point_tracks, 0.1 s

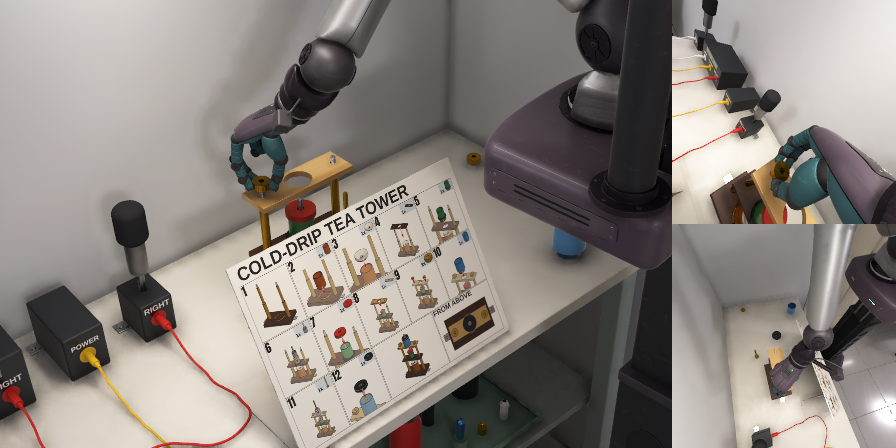R -113 -65 1612, 5 80 59, -93 -18 31, 20, tips 15 28 124, 24 63 126, 6 63 125, -10 43 56, -22 41 51. Base. Camera 1170, -5 -81 -59
0: (253.2, 111.5, 1.541)
1: (272.5, 182.2, 1.606)
2: (248.5, 177.8, 1.619)
3: (0.015, 0.028, 0.124)
4: (0.024, 0.063, 0.126)
5: (0.006, 0.063, 0.125)
6: (-0.010, 0.043, 0.056)
7: (-0.022, 0.041, 0.051)
base: (0.000, 0.000, 0.000)

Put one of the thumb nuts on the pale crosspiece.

0: (251.7, 113.0, 1.542)
1: (266.5, 182.8, 1.609)
2: (251.6, 180.1, 1.617)
3: (0.017, 0.041, 0.121)
4: (0.022, 0.055, 0.124)
5: (0.006, 0.060, 0.124)
7: (-0.021, 0.041, 0.052)
